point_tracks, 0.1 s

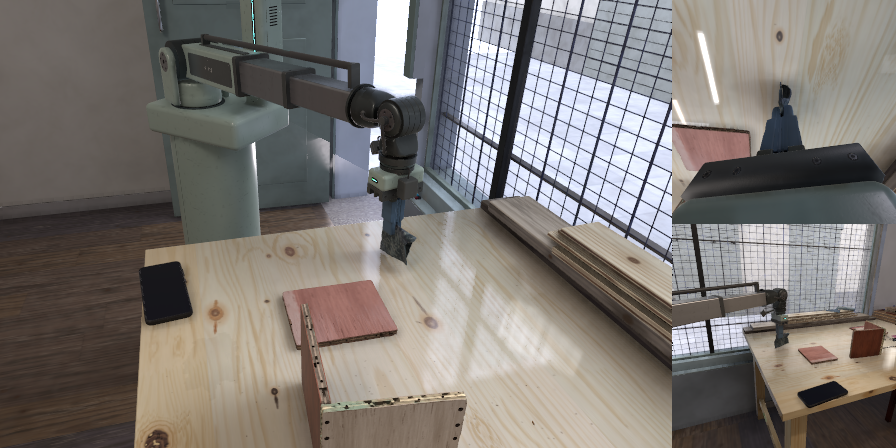R 109 4 1001, -2 87 48, 85 -23 46, 3. Camera 559, 2 -87 -49
0: (395.7, 167.9, 0.943)
1: (386.0, 226.4, 0.996)
2: (395.5, 223.6, 1.006)

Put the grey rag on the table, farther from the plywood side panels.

0: (406.0, 179.8, 0.963)
1: (396.8, 236.2, 1.017)
2: (404.8, 233.7, 1.026)
